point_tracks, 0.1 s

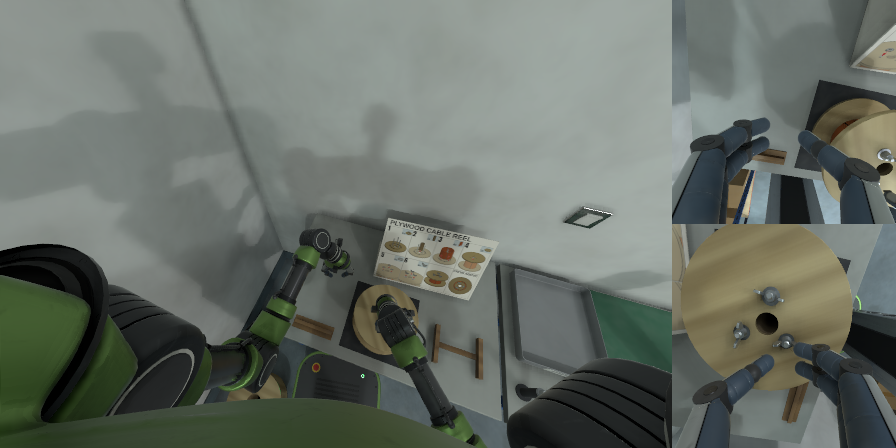R 155 328 819, 0 55 83, -4 83 -55, 21, tips 0 -19 145, 12 19 146, -12 19 146. L 6 187 892, 0 56 83, 98 18 -13, 30, tips 0 24 146, 12 -23 147, -12 -23 147. Base. Camera 1033, 0 -56 -83
0: (385.6, 308.5, 0.718)
1: (379.0, 310.9, 0.830)
2: (379.7, 323.3, 0.807)
3: (0.000, -0.019, 0.145)
4: (0.012, 0.019, 0.146)
5: (-0.012, 0.019, 0.146)
10: (336.5, 258.6, 0.793)
11: (342.9, 273.6, 0.889)
12: (330.1, 270.8, 0.895)
13: (0.000, 0.024, 0.146)
14: (0.012, -0.023, 0.147)
15: (-0.012, -0.023, 0.147)
base: (0.000, 0.000, 0.000)

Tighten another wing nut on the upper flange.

0: (385.0, 310.3, 0.721)
1: (377.8, 312.4, 0.832)
2: (379.7, 324.9, 0.809)
10: (336.5, 258.5, 0.793)
11: (342.9, 273.5, 0.889)
12: (330.0, 270.8, 0.896)
